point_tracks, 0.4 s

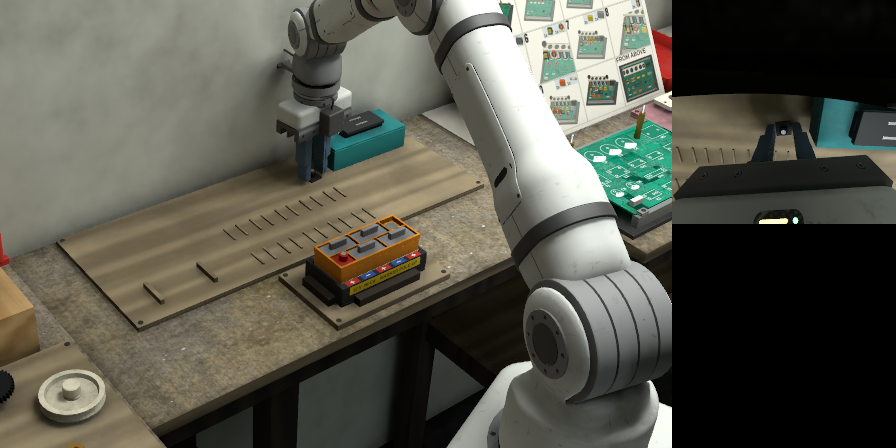R -36 -85 1596, -5 82 57, 69 -38 61, 25. Camera 848, 5 -83 -56
0: (314.4, 96.2, 1.528)
1: (300.8, 172.1, 1.583)
2: (321.7, 161.8, 1.610)

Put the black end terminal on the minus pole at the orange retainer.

0: (314.8, 96.1, 1.529)
1: (306.4, 169.2, 1.590)
2: (315.7, 164.7, 1.602)
